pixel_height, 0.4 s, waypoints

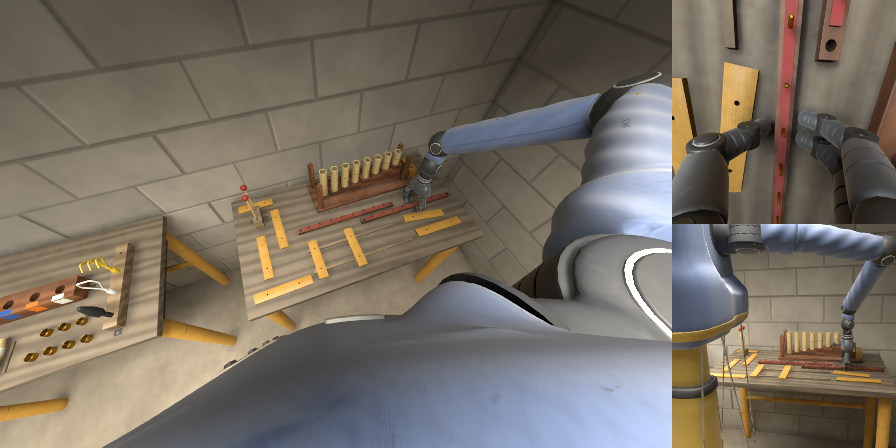R 376 901 666, 0 100 0, -34 0 94, 34, tips 0 -29 176, 15 28 178, -15 27 178. Base. Head -16 58. Camera 923, 0 85 52, 100 0 0

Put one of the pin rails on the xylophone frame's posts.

R412203021500500500490t500505500i500495500m500495500 B500500500
